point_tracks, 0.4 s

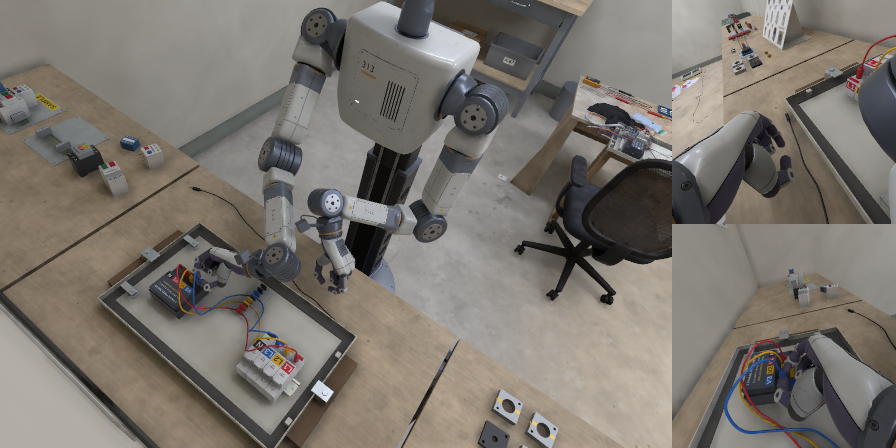R -329 138 953, -73 67 14, -56 -71 42, 0, tips 18 36 106, 19 56 108, 7 45 62, -10 43 56, -22 42 51. L -27 163 1029, -37 79 50, -75 -57 34, 5, tips 17 -32 107, 18 -62 108, 6 -44 74, -10 -40 66, -21 -39 60. Base. Camera 942, 14 -63 -76
0: (231.8, 248.1, 0.936)
1: (198.4, 284.5, 0.949)
2: (194.9, 278.0, 0.958)
3: (0.018, 0.036, 0.106)
4: (0.019, 0.056, 0.108)
5: (0.007, 0.045, 0.062)
6: (-0.010, 0.043, 0.056)
7: (-0.022, 0.042, 0.051)
10: (342.1, 251.6, 0.969)
11: (320.7, 283.6, 1.033)
12: (328.1, 289.8, 1.025)
13: (0.017, -0.032, 0.107)
14: (0.018, -0.062, 0.108)
15: (0.006, -0.044, 0.074)
16: (-0.010, -0.040, 0.066)
17: (-0.021, -0.039, 0.060)
base: (0.000, 0.000, 0.000)

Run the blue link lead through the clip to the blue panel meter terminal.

0: (231.5, 251.0, 0.944)
1: (198.4, 287.1, 0.957)
2: (194.9, 280.6, 0.966)
3: (0.021, 0.059, 0.090)
4: (0.024, 0.034, 0.091)
6: (-0.010, 0.044, 0.056)
7: (-0.021, 0.042, 0.050)
10: (342.1, 251.8, 0.969)
11: (320.7, 283.8, 1.033)
12: (328.1, 289.9, 1.025)
13: (0.017, -0.032, 0.106)
17: (-0.021, -0.039, 0.059)
